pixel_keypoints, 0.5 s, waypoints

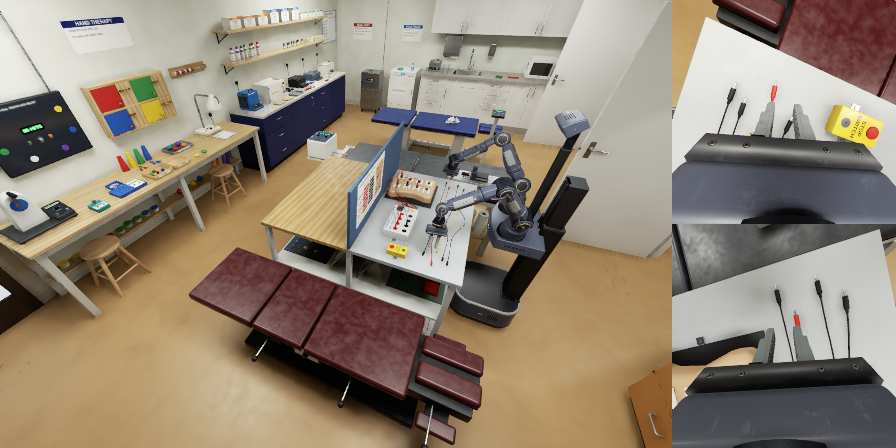R 900 -374 2209, 20 40 89, 83 42 -37, 26. L 565 128 1621, -13 95 29, -99 -16 6, 26. Base. Camera 1270, -2 -76 -64

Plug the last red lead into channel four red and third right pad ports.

R614433521610438522615440523 L599519539591548515600550511 B500500500
